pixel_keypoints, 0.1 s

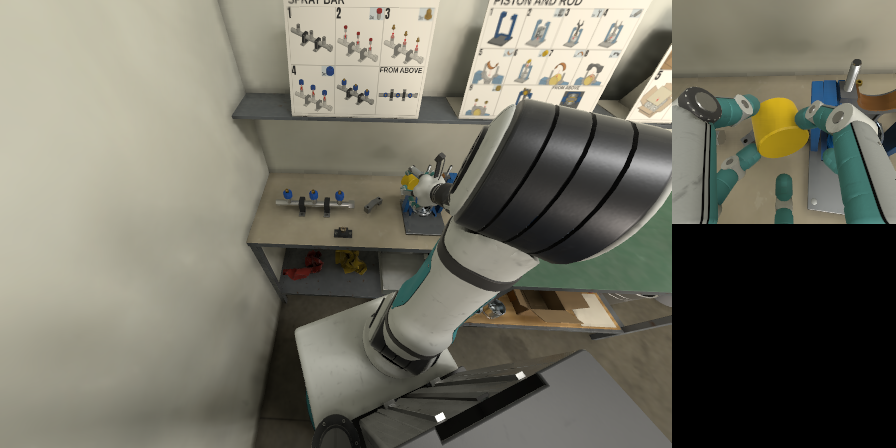R 273 -135 782, -15 -32 94, 51 78 35, 80, tips 0 -48 147, 29 -10 148, 28 39 146, -28 39 147, -29 -9 147. Base. Camera 771, 0 -61 -80

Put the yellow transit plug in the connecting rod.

R608453491590417488593463495i484502493m500501500r500500500l517502493 B500500500
